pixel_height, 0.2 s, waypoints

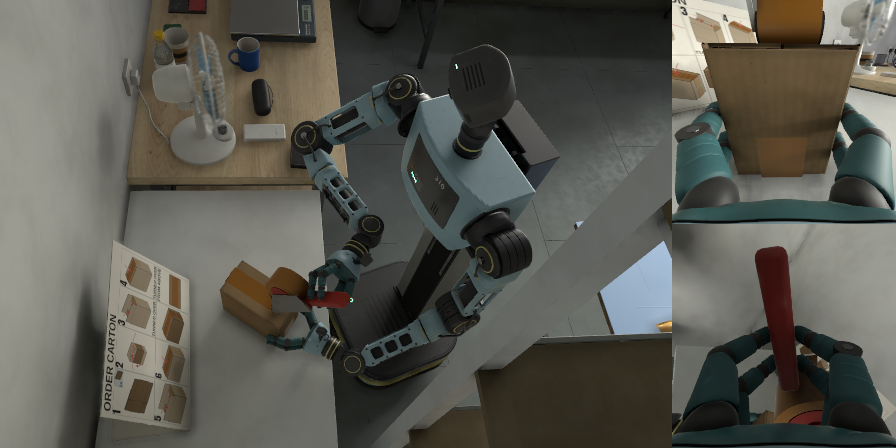R 89 1163 498, -53 0 -85, -70 -56 44, 15, tips 18 -16 130, 19 15 130, -19 19 130, -19 -12 130. L 7 1429 547, -86 0 50, 50 0 86, 112, tips 19 61 131, 19 -68 130, -19 -66 130, -19 61 131. Base. Camera 1489, 9 85 51, 99 -10 0

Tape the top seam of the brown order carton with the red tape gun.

R326303320499500498485t502530483i499458467m499453462r498539471 L284319060500500500479t500487502i500527505m500525505r500483503 B500500500
